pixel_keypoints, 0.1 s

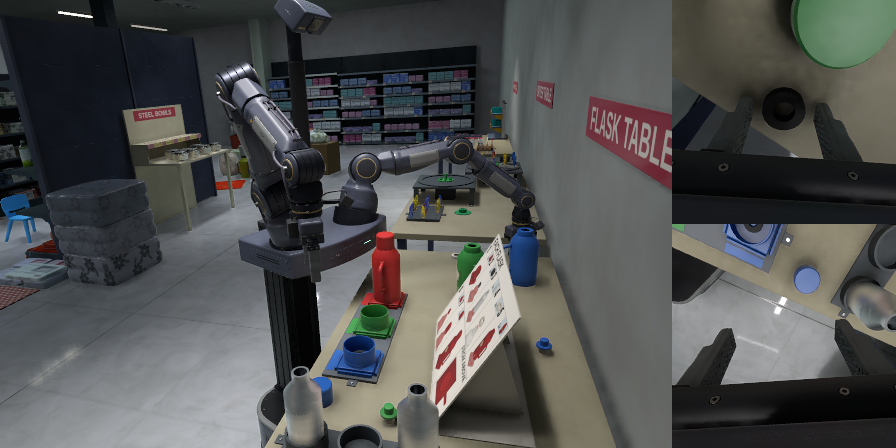R -52 95 972, 6 95 30, 20 28 -94, 90. L 701 120 1699, 6 95 30, -96 14 -26, 55. Base. Camera 690, -6 -95 -30

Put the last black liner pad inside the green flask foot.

R471485500 L683502501672548501689544501 B500500500
